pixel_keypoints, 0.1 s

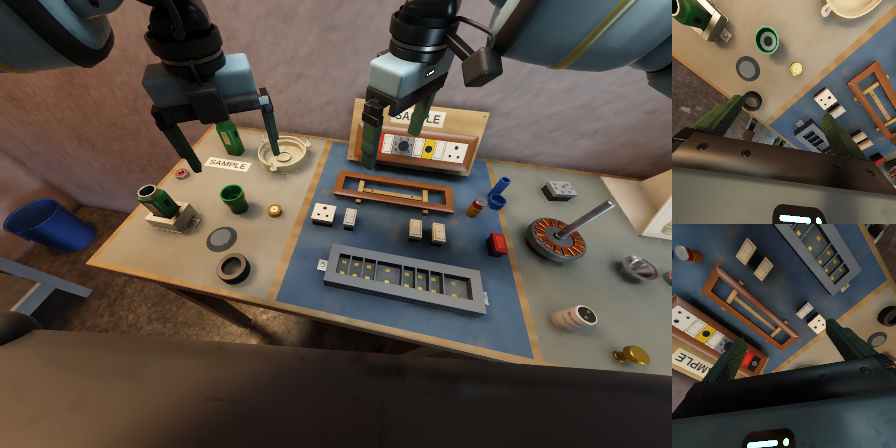R 92 -129 357, -1 56 83, -72 57 -40, 110. L -156 -109 350, -1 57 82, 94 -28 20, 110. Base. Camera 1250, 0 -57 -82

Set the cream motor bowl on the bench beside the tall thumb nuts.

R579244501 L363264501 B506532507
